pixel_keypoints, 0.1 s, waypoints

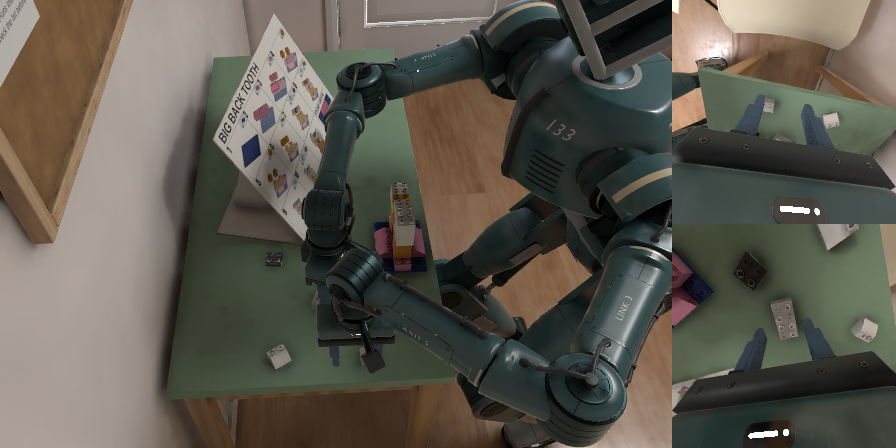R -9 114 1109, 4 65 76, -31 73 -61, 51. L 31 208 963, 3 66 75, -100 4 0, 51. Base. Camera 1694, -3 -65 -76

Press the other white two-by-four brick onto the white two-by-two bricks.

R491531500500569500488616500 L518632502496696501541693500 B500500500
